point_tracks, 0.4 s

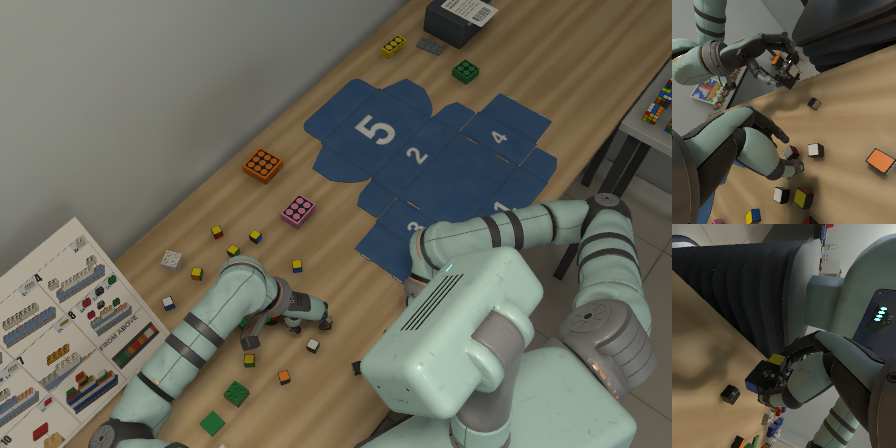R 93 222 1167, -65 60 46, 35 78 -52, 49, tips 15 8 104, 19 71 105, 4 69 105. L -46 181 1217, 1 51 86, -99 13 -7, 18, tips 13 -18 105, 13 -60 105, 6 -36 62. Base. Camera 1185, -1 -54 -84
0: (441.9, 316.7, 1.112)
1: (382.2, 337.4, 1.185)
2: (398.4, 373.5, 1.149)
3: (0.015, 0.008, 0.104)
4: (0.019, 0.071, 0.105)
5: (0.004, 0.069, 0.105)
10: (306.0, 298.1, 1.113)
11: (298.3, 327.8, 1.216)
12: (319.8, 324.8, 1.218)
13: (0.013, -0.018, 0.105)
14: (0.013, -0.060, 0.105)
15: (0.006, -0.036, 0.062)
base: (0.000, 0.000, 0.000)

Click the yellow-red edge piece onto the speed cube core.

0: (442.0, 316.7, 1.112)
1: (384.0, 341.1, 1.181)
2: (396.8, 369.5, 1.152)
3: (0.017, 0.060, 0.082)
4: (0.018, 0.043, 0.099)
5: (0.004, 0.042, 0.095)
10: (292.6, 287.1, 1.126)
11: (285.8, 321.4, 1.224)
12: (304.1, 310.6, 1.235)
